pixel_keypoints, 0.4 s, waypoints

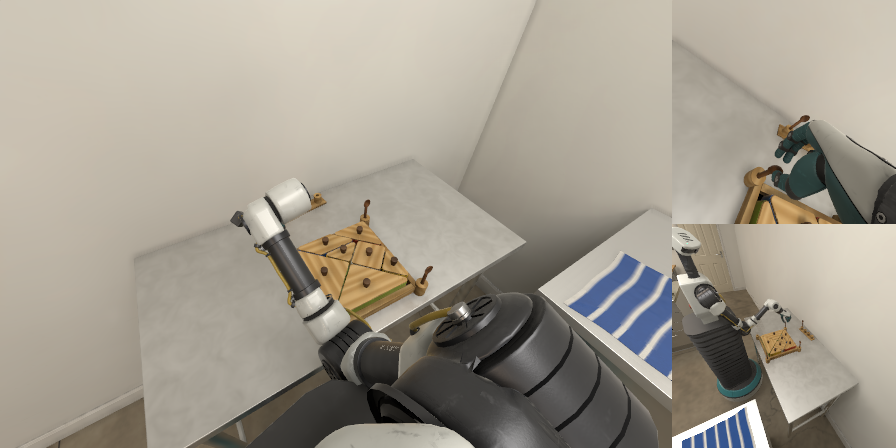R -151 17 738, -1 66 75, -43 -68 60, 17, tips 15 31 124, 24 63 126, 6 63 125, -10 41 62, -22 40 56. Base. Head -40 46. Camera 1530, 0 -69 -72

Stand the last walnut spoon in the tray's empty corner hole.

R432423511443484506438468512t500499500i500501500m500501500r500500503l500500501 B500500500
